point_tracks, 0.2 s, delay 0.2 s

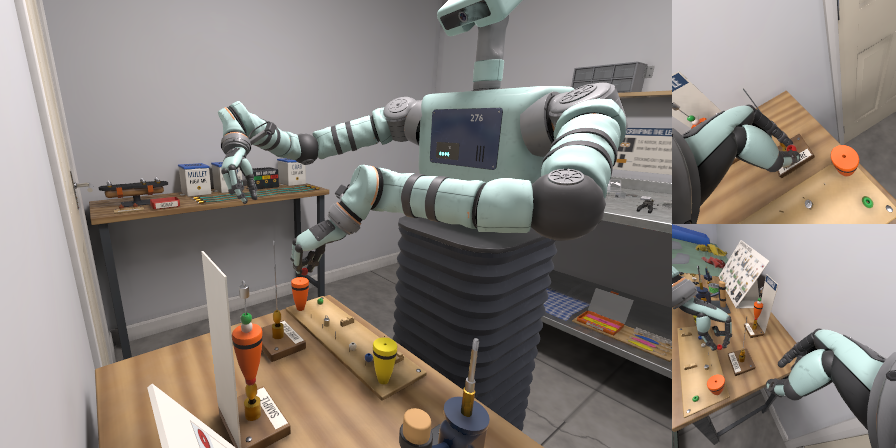R -187 -59 756, 39 91 12, -35 26 -90, 12, tips 13 22 104, 13 57 106, 5 37 63. L -61 86 680, -21 81 55, 83 -15 54, 3, tips 13 -27 105, 13 -49 106, 5 -37 57. Base. Camera 407, 1 -96 -28
0: (223.7, 143.1, 0.743)
1: (251.9, 194.2, 0.771)
2: (243.3, 197.1, 0.742)
3: (0.013, 0.022, 0.104)
4: (0.013, 0.057, 0.106)
5: (0.005, 0.037, 0.063)
10: (314.6, 216.8, 0.614)
11: (308.6, 266.5, 0.686)
12: (298.2, 269.0, 0.673)
13: (0.013, -0.027, 0.105)
14: (0.013, -0.049, 0.106)
15: (0.005, -0.037, 0.057)
base: (0.000, 0.000, 0.000)

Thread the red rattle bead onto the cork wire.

0: (223.8, 143.0, 0.743)
1: (252.0, 194.2, 0.771)
2: (243.4, 197.1, 0.742)
4: (0.013, 0.057, 0.105)
10: (295.6, 171.1, 0.564)
11: (293.2, 229.8, 0.637)
12: (282.7, 231.3, 0.628)
13: (0.013, -0.034, 0.103)
14: (0.014, -0.043, 0.104)
